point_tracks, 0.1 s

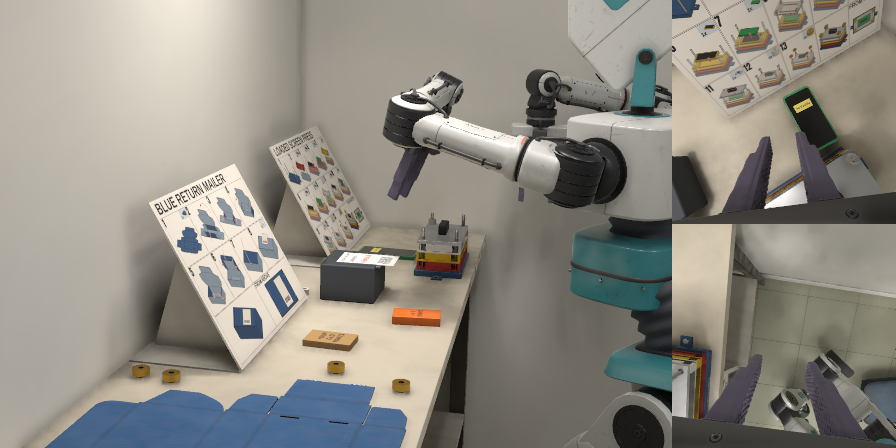R 460 -63 2168, -2 98 22, 97 7 -22, 54. L 141 -72 2100, -35 82 45, 60 -17 78, 30. Base. Camera 561, 1 -97 -22
0: (538.2, 143.7, 2.141)
1: (518.5, 194.6, 2.176)
2: (551.4, 196.5, 2.160)
10: (419.0, 144.6, 2.046)
11: (404.2, 189.3, 2.119)
12: (391.9, 192.6, 2.080)
base: (0.000, 0.000, 0.000)

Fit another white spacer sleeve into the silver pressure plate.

0: (538.3, 143.7, 2.141)
1: (518.6, 194.5, 2.176)
2: (551.4, 196.4, 2.160)
10: (395.4, 150.0, 2.015)
11: (381.3, 196.5, 2.084)
12: (369.7, 200.1, 2.043)
